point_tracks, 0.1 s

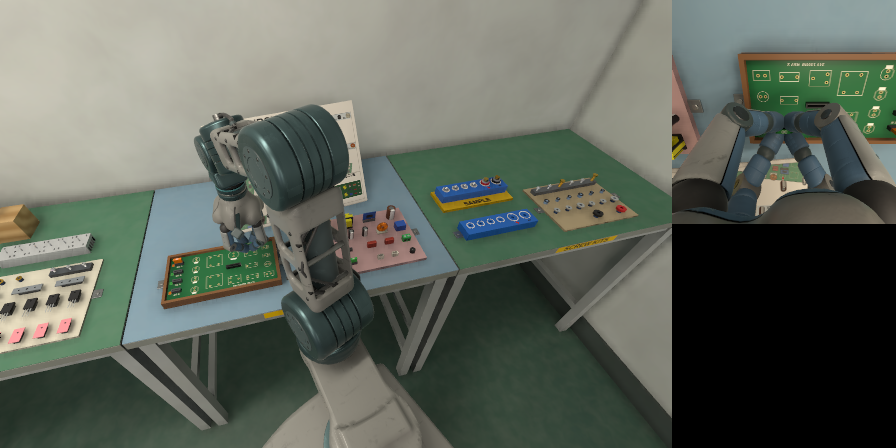R -210 47 773, 1 70 71, -86 -36 36, 6, tips 0 -12 155, 12 0 156, 0 13 155, -12 0 156. Base. Head -37 45. Camera 1436, 0 -70 -71
0: (236.6, 205.5, 0.688)
1: (251.9, 244.5, 0.769)
2: (243.7, 240.4, 0.778)
3: (0.000, -0.012, 0.155)
4: (0.012, 0.000, 0.156)
5: (0.000, 0.013, 0.155)
6: (-0.012, 0.000, 0.156)
base: (0.000, 0.000, 0.000)
head: (-0.644, 0.793)

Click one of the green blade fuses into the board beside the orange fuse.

0: (209.3, 208.6, 0.681)
1: (226.4, 247.1, 0.763)
2: (220.3, 243.9, 0.770)
3: (0.000, 0.005, 0.145)
4: (-0.016, 0.000, 0.136)
5: (0.000, -0.014, 0.138)
6: (0.016, 0.000, 0.136)
head: (-0.642, 0.793)
